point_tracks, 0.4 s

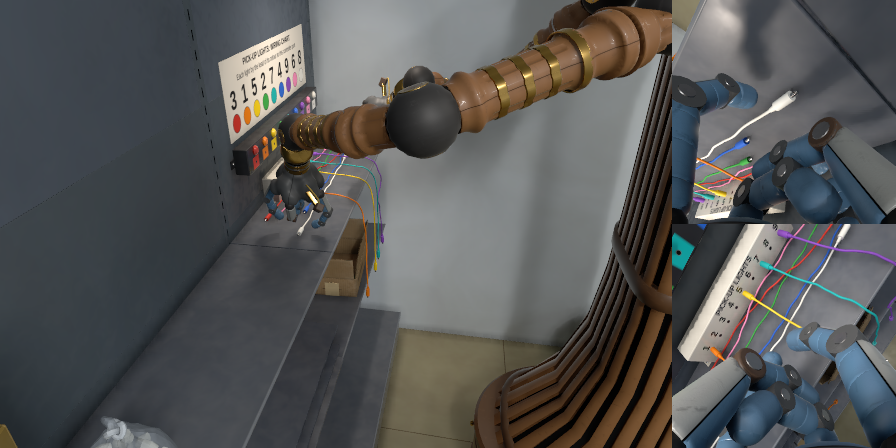R 66 -254 1493, -52 39 76, 63 77 4, 0, tips 0 28 136, 17 0 179, 0 -24 92, -17 0 179. L -100 -14 1298, -5 66 75, -26 71 -65, 0, tips 0 -24 138, 47 0 177, 0 23 91, -47 0 177. Base. Camera 1641, -5 -88 -48
0: (380.6, 116.2, 1.402)
1: (354.9, 135.6, 1.493)
2: (359.1, 140.8, 1.494)
3: (0.000, 0.028, 0.136)
4: (0.017, 0.000, 0.179)
5: (0.000, -0.024, 0.092)
6: (-0.017, 0.000, 0.179)
10: (296.4, 184.4, 1.208)
11: (295.5, 220.2, 1.292)
12: (297.9, 214.8, 1.305)
13: (0.000, -0.024, 0.138)
14: (0.047, 0.000, 0.177)
15: (0.000, 0.023, 0.091)
16: (-0.047, 0.000, 0.177)
base: (0.000, 0.000, 0.000)

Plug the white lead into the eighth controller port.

0: (380.7, 116.2, 1.402)
1: (355.0, 135.6, 1.493)
2: (359.2, 140.8, 1.494)
3: (0.000, 0.035, 0.122)
4: (0.018, 0.000, 0.179)
5: (0.000, -0.023, 0.104)
10: (296.7, 185.6, 1.209)
11: (295.8, 221.3, 1.293)
12: (298.2, 215.9, 1.306)
13: (0.000, -0.029, 0.130)
14: (0.039, 0.000, 0.174)
15: (0.000, 0.023, 0.095)
16: (-0.039, 0.000, 0.174)
